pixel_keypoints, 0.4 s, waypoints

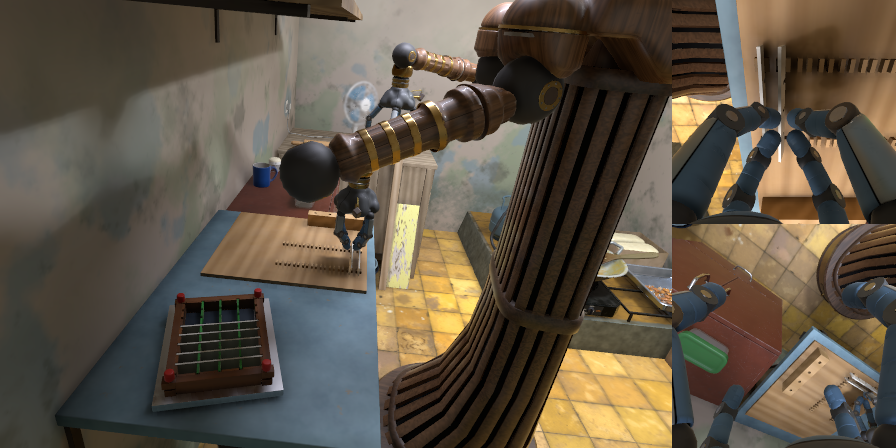R 209 -318 1565, -8 90 43, -22 40 -89, 157, tips 0 -89 179, 89 0 179, 0 88 179, -88 0 179. L 47 55 1266, -9 90 42, -74 23 -63, 17, tips 0 18 179, 18 0 179, 0 -18 179, -18 0 179. Base. Camera 665, 8 -90 -43

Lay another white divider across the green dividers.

R560320499558361502553379496t500500500i500500500m500500500r500500500 L520481509512537511519534506t500500500i500500500m500500500r500500500 B500500500
